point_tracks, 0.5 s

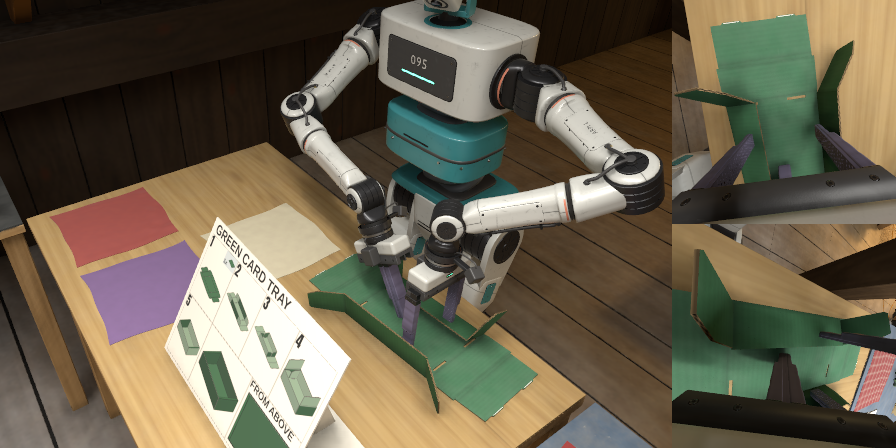R 141 183 1276, 32 93 19, 56 -2 -83, 0. L 187 208 1212, -5 83 56, -76 33 -56, 112. Base. Camera 920, 0 -81 -59
0: (384.9, 257.7, 1.253)
1: (398.8, 309.2, 1.285)
2: (405.0, 310.2, 1.268)
10: (436.6, 280.4, 1.145)
11: (405.4, 341.2, 1.175)
12: (449.5, 313.0, 1.249)
base: (0.000, 0.000, 0.000)

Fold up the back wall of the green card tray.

0: (385.8, 262.7, 1.262)
1: (399.6, 313.2, 1.296)
2: (405.8, 314.4, 1.279)
10: (440.9, 272.9, 1.139)
11: (408.4, 334.1, 1.166)
12: (451.6, 307.9, 1.242)
